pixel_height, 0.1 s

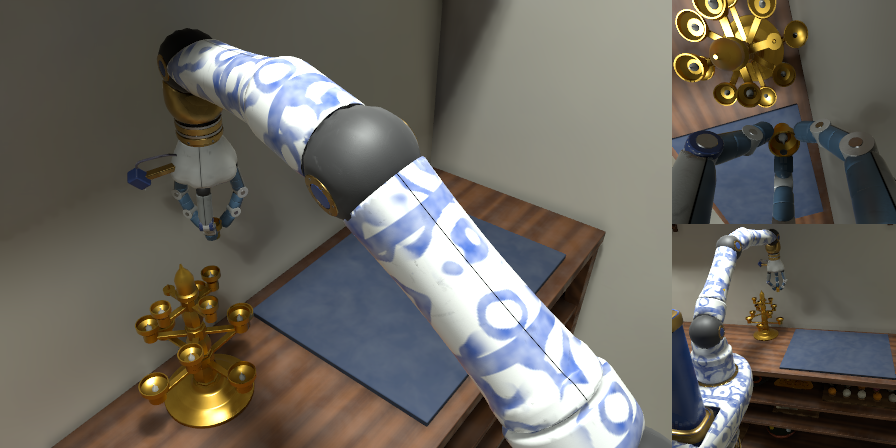R -194 526 714, -6 100 7, -9 -7 99, 22, tips 0 -19 146, 17 9 147, -17 9 147. Base. Camera 802, -2 60 80, 100 3 0

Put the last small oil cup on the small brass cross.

R176240269500500500485t500510495i487492494m514492492 B500500500
